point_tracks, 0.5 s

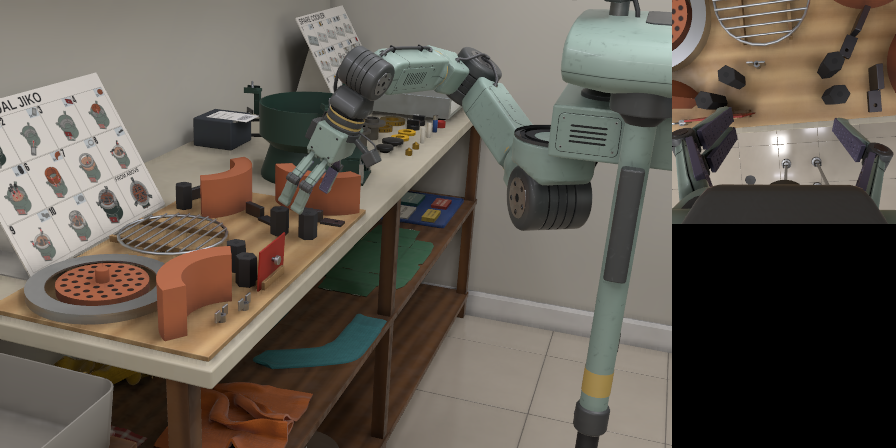R -49 -45 1511, -40 81 43, 43 -25 87, 116. Base. Camera 606, 3 -94 -35
0: (334.4, 138.3, 1.459)
1: (287.9, 206.1, 1.452)
2: (324.0, 188.6, 1.570)
base: (0.000, 0.000, 0.000)

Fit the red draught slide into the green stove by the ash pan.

0: (309.8, 156.9, 1.361)
1: (258.6, 228.9, 1.356)
2: (293.4, 203.3, 1.475)
